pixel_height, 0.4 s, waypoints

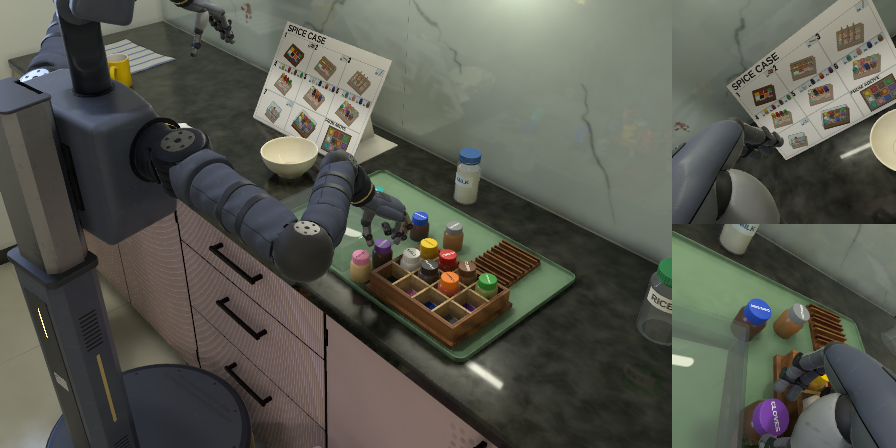R 100 884 1223, 0 100 0, 96 0 28, 41, tips 15 19 125, 23 75 126, 6 75 126, -10 40 66, -21 39 60. L -302 626 1673, 0 100 0, -64 0 -77, 96, tips 15 12 123, 21 -106 124, 4 -106 125, -13 -107 122, -28 -104 102. Base. Camera 960, 0 57 82, 100 0 0

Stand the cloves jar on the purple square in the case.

R382242065500500500475t500506500i500490500m501490500r500500500l500500500 L212044333 B500500501
